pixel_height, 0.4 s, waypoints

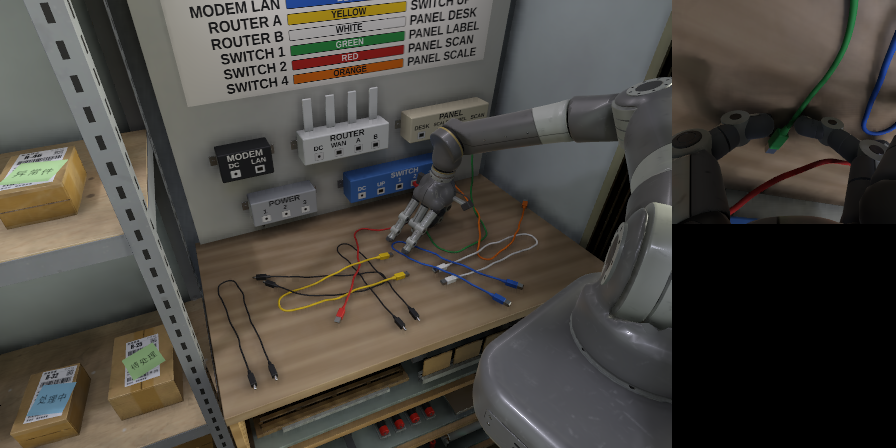R 225 707 932, -12 99 8, -74 -4 -67, 20, tips 0 -23 158, 30 125 157, 0 21 160, -30 117 164. Base. Camera 711, -2 59 81, 100 4 0

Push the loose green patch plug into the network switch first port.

R422226005499536501503t500498501i500500500m500501500r500507494 B500500500
